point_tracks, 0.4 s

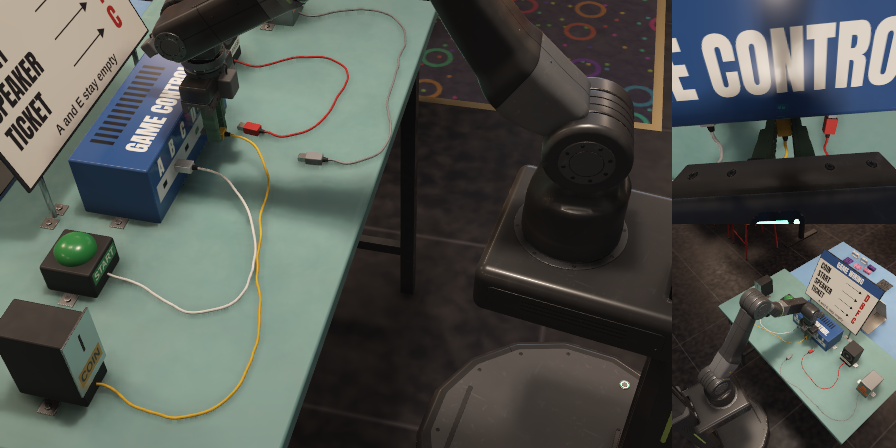R -193 -153 1448, 5 70 71, 26 -70 67, 17. Base. Camera 966, -5 -70 -71
0: (204.1, 66.8, 1.363)
1: (211.6, 135.4, 1.435)
2: (219.6, 121.2, 1.460)
base: (0.000, 0.000, 0.000)

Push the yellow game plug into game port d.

0: (200.4, 65.9, 1.364)
1: (208.8, 131.4, 1.442)
2: (213.2, 123.6, 1.456)
